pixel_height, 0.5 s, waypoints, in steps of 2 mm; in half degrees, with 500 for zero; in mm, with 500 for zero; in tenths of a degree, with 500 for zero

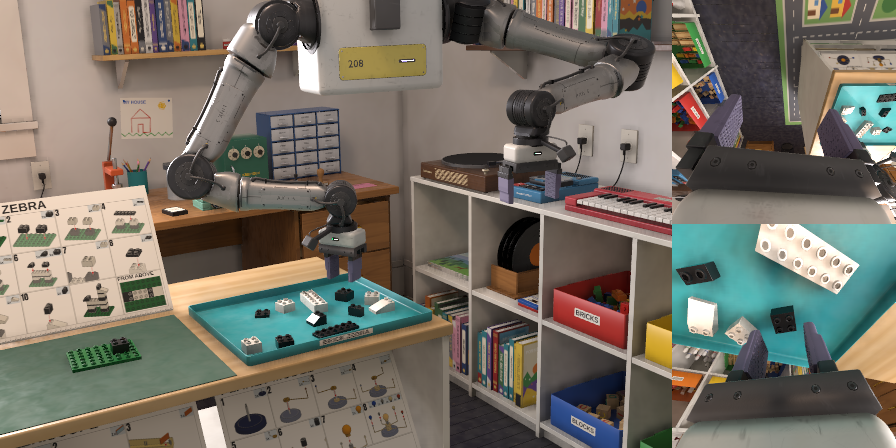R -4 534 1714, 0 100 0, -83 0 55, 46. L 380 340 1584, 0 100 0, -95 0 -31, 94. Base. Camera 1379, -1 24 97, 100 4 0

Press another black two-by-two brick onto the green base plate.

R343290402500499500500
